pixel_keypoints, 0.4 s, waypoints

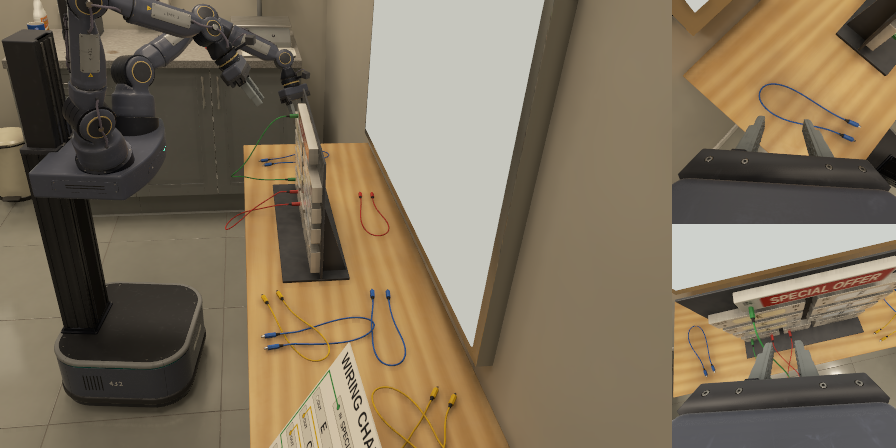R -221 -355 1699, 55 72 43, -1 52 -86, 30. L -128 -396 2249, 29 94 18, -71 34 -62, 54. Base. Camera 950, 4 -86 -51

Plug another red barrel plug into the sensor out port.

R395260500 L456295500 B515538373
